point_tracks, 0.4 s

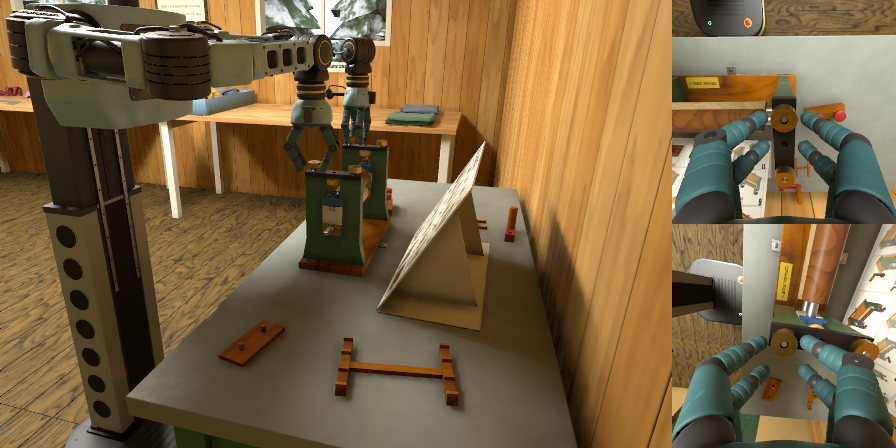R -49 -129 996, 0 93 36, 99 5 -11, 33, tips 18 -25 131, 19 24 131, -19 24 131, -19 -24 131. L 55 -235 1277, -1 93 36, 30 -34 89, 33, tips 19 25 131, 19 -24 131, -19 -24 131, -19 24 131. Base. Camera 481, 1 -93 -36
0: (310.8, 104.2, 0.953)
1: (299.5, 161.7, 0.999)
2: (324.1, 162.5, 0.993)
3: (0.018, -0.025, 0.131)
4: (0.019, 0.024, 0.131)
5: (-0.019, 0.024, 0.131)
6: (-0.019, -0.024, 0.131)
10: (356.4, 90.8, 1.233)
11: (357.8, 134.8, 1.300)
12: (352.8, 138.2, 1.253)
13: (0.019, 0.025, 0.131)
14: (0.019, -0.024, 0.131)
15: (-0.019, -0.024, 0.131)
16: (-0.019, 0.024, 0.131)
base: (0.000, 0.000, 0.000)

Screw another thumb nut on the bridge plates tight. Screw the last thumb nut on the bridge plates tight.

0: (318.0, 103.6, 0.957)
1: (308.7, 163.3, 0.984)
2: (328.1, 159.5, 1.016)
3: (0.018, -0.024, 0.131)
6: (-0.019, -0.023, 0.131)
10: (355.4, 90.5, 1.248)
11: (349.3, 134.1, 1.312)
12: (359.8, 137.2, 1.269)
14: (0.019, -0.025, 0.131)
16: (-0.019, 0.024, 0.130)
